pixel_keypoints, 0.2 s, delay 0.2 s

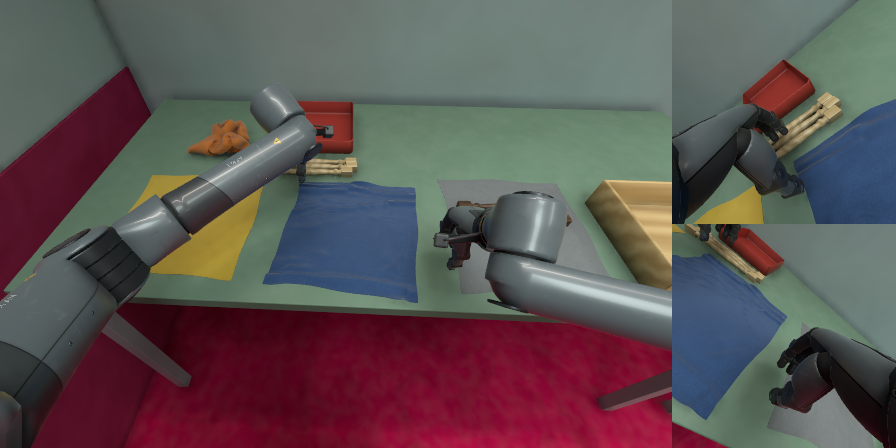R 213 52 581, -1 66 75, 8 -75 66, 32, tips 17 22 124, 26 71 125, 6 71 125, -15 71 121. L -77 -142 749, 2 66 75, -4 75 -66, 70, tips 16 -4 124, 27 -90 125, 6 -90 125, -16 -90 121. Base. Head 0 49. Camera 537, 0 -66 -75

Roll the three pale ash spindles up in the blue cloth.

R643472500623559496617522503t500499500i500499501m500500500r500500500 L468332576470414568474380568t500500500i500500500m500500500r500500500 B500500500 E500500
